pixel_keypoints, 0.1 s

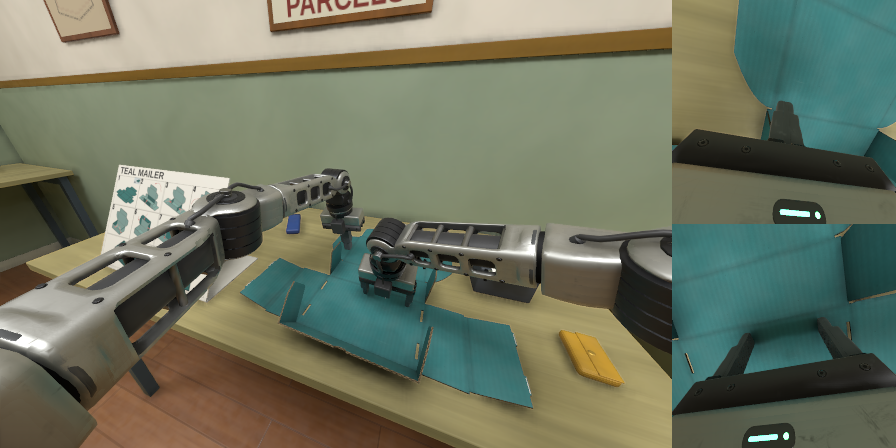R 121 169 537, 15 68 72, 92 18 -36, 89. L 36 62 670, 19 80 57, 92 7 -40, 0. Base. Camera 412, 0 -89 -45

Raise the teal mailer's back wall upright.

R549577523525606517572628515 L501481496509529509501526512 B500500500
